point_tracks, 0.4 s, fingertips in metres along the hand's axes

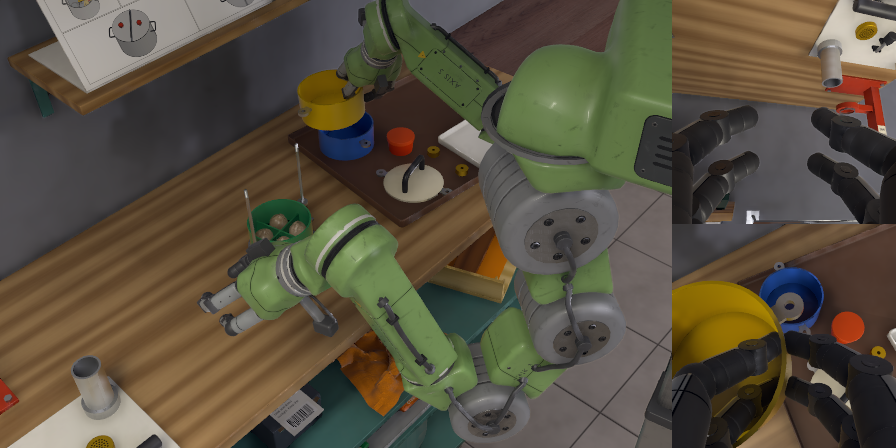R 45 -244 1409, -15 21 96, 96 -20 20, 0, tips 18 -6 146, 18 6 145, -18 6 146, -18 -6 146. L -131 90 991, -58 25 77, -54 59 -60, 35, tips 18 26 147, 18 -26 146, -18 -26 146, -18 26 146. Base. Camera 997, -6 -74 -67
0: (373.6, 59.3, 1.293)
1: (354.9, 88.0, 1.407)
2: (365.5, 86.1, 1.411)
3 thumb: (0.018, -0.006, 0.146)
4 index: (0.018, 0.006, 0.145)
5 middle: (-0.018, 0.006, 0.146)
6 ring: (-0.018, -0.006, 0.146)
10: (281.8, 275.2, 0.898)
11: (217.3, 308.5, 0.974)
12: (244.6, 280.3, 1.008)
13 thumb: (0.018, 0.026, 0.147)
14 index: (0.018, -0.026, 0.146)
15 middle: (-0.018, -0.026, 0.146)
16 ring: (-0.018, 0.026, 0.146)
base: (0.000, 0.000, 0.000)

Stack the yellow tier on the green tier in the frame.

0: (340.8, 71.1, 1.224)
1: (321.0, 100.8, 1.336)
2: (332.1, 98.7, 1.341)
3 thumb: (0.018, 0.019, 0.130)
4 index: (0.018, -0.028, 0.121)
5 middle: (-0.018, -0.029, 0.121)
6 ring: (-0.018, 0.029, 0.121)
10: (281.8, 275.4, 0.898)
11: (217.1, 308.7, 0.974)
12: (244.8, 280.3, 1.008)
14 index: (0.018, -0.026, 0.147)
15 middle: (-0.018, -0.026, 0.147)
16 ring: (-0.018, 0.026, 0.147)
